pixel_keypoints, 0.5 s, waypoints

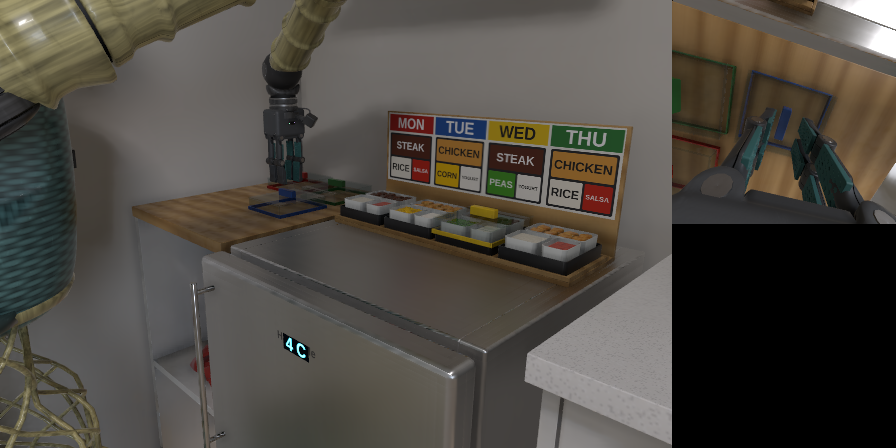R -115 -116 1254, 1 96 27, -73 20 -65, 32. Base. Camera 315, -1 -96 -27

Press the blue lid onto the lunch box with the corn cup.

R448367509 B500500500
